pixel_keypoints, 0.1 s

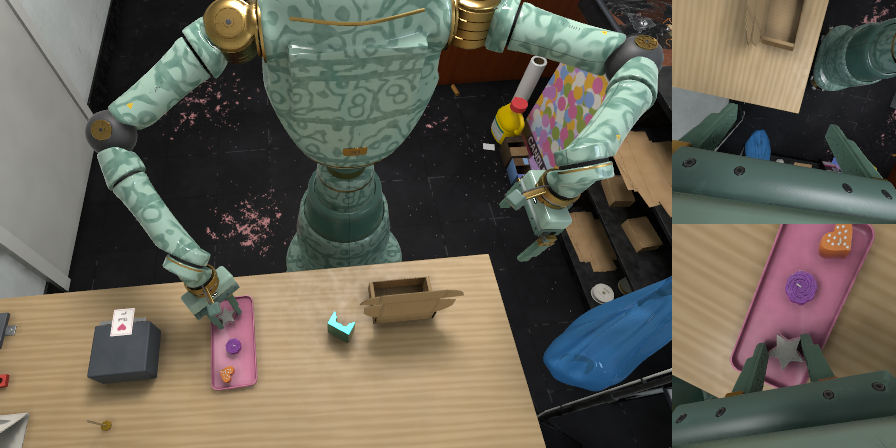R -252 215 1055, 23 68 69, -73 59 -35, 41. L 355 10 894, -18 50 84, -10 -86 49, 110. Base. Camera 1046, 0 -49 -87

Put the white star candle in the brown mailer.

R370591500401625499382648502 L712455500
